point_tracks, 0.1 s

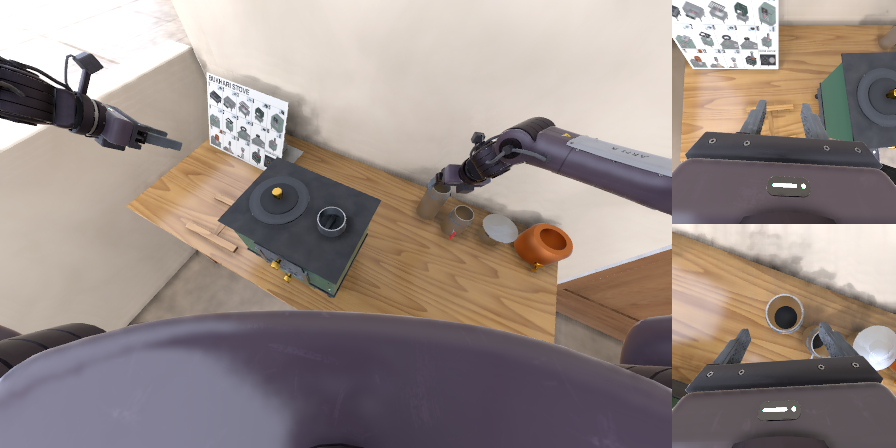R 357 -121 710, 3 11 99, 100 6 -4, 100. L -393 -196 523, 37 -3 93, 81 51 -30, 50. Base. Camera 753, 0 -50 -87
0: (469.0, 172.1, 0.591)
1: (428.5, 183.9, 0.712)
2: (467.0, 185.7, 0.708)
10: (96.8, 118.4, 0.411)
11: (175.4, 144.9, 0.512)
12: (158.1, 133.2, 0.533)
base: (0.000, 0.000, 0.000)

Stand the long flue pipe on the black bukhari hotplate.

0: (468.2, 172.8, 0.595)
1: (428.0, 184.3, 0.716)
2: (466.2, 186.4, 0.712)
10: (96.9, 118.3, 0.411)
11: (175.5, 144.9, 0.512)
12: (158.2, 133.1, 0.533)
